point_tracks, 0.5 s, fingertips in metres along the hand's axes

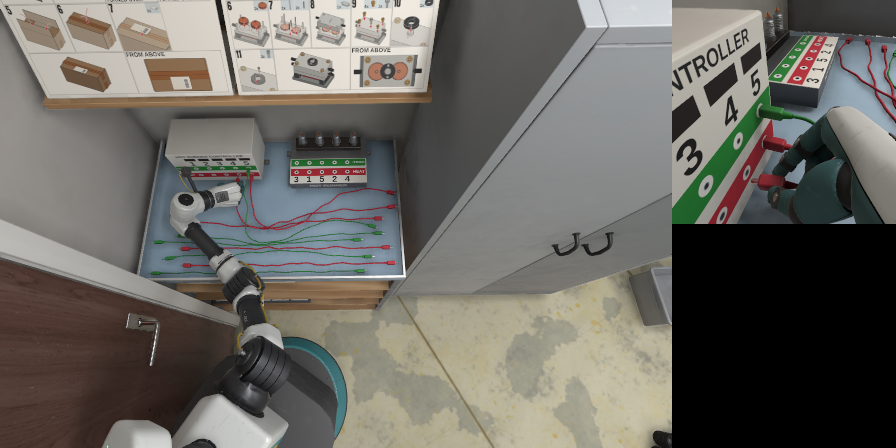R -344 -142 1278, 7 -34 94, 99 -8 -10, 0, tips 13 35 124, 16 57 126, 7 45 63, -10 43 56, -22 42 51. Base. Camera 2094, -1 -34 -94
0: (224.2, 191.4, 1.165)
1: (233.5, 182.6, 1.279)
2: (239.1, 182.1, 1.277)
3 thumb: (0.013, 0.035, 0.124)
4 index: (0.016, 0.057, 0.126)
5 middle: (0.007, 0.045, 0.063)
6 ring: (-0.010, 0.043, 0.056)
7 little: (-0.022, 0.042, 0.051)
base: (0.000, 0.000, 0.000)

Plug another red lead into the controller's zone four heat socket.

0: (224.2, 192.4, 1.163)
1: (233.6, 183.4, 1.277)
2: (239.1, 182.9, 1.274)
3 thumb: (0.016, 0.049, 0.120)
4 index: (0.018, 0.041, 0.120)
5 middle: (0.007, 0.046, 0.062)
6 ring: (-0.011, 0.043, 0.056)
7 little: (-0.021, 0.042, 0.051)
